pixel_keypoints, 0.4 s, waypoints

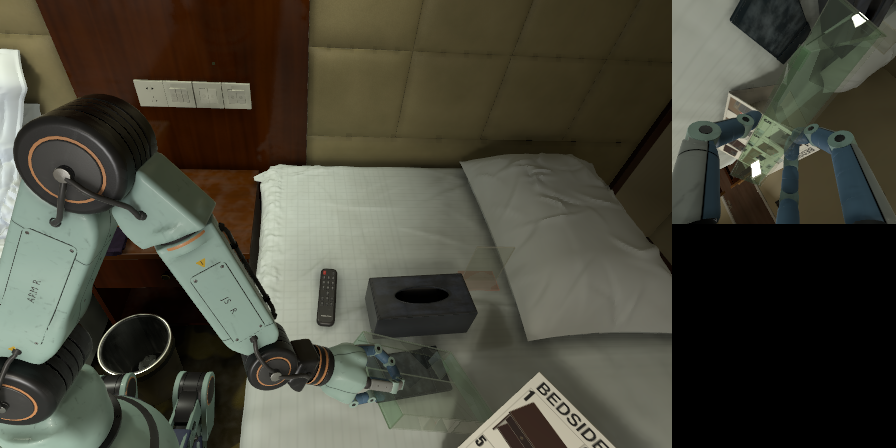R 98 280 707, 78 36 51, 55 -78 -31, 27, tips 0 -36 146, 6 14 141, -5 14 141. Base. Camera 1444, 7 -70 -71

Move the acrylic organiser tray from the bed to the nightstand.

R499724451544749464554729474t500534485i482480483m516480483 B500500500
